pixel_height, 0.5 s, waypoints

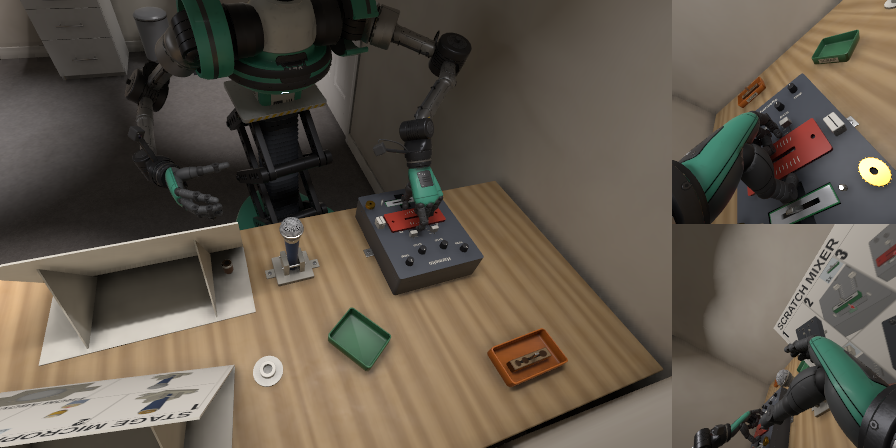R -209 531 555, 99 -16 3, 3 -1 -100, 96, tips 15 -12 123, 21 106 124, 4 106 125, -13 107 122, -28 104 102. L 249 661 605, 0 100 -2, -32 2 95, 40, tips 14 -9 116, 15 -85 118, 6 -44 75, -10 -41 66, -22 -39 59. Base. Camera 744, 6 76 65, 100 -8 0

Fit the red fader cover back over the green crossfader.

R219183213500500500500 L410220072500500500492t502494492i501505492m500500500r500500500l500500500 B500500500
